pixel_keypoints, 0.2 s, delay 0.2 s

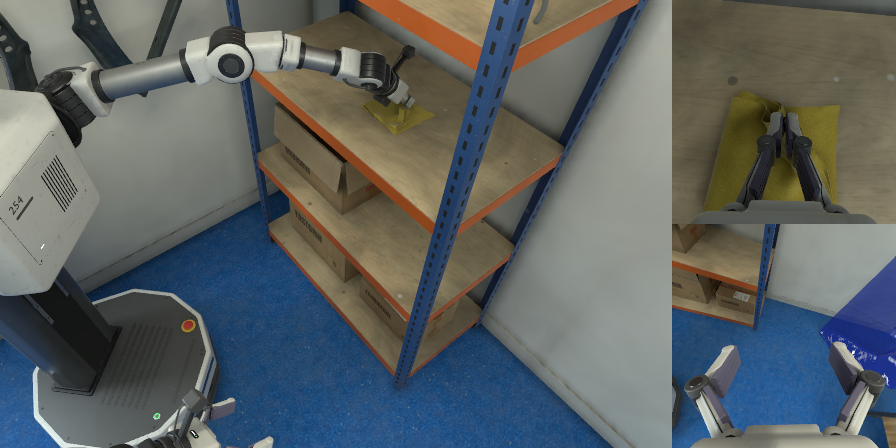R -141 333 797, 69 -5 72, 69 33 -65, 96. L 191 -333 1285, 51 10 85, 66 59 -47, 3. Camera 1763, 1 -63 -78

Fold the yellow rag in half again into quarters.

R350837500397766500436828500 L546292501568317503563313500
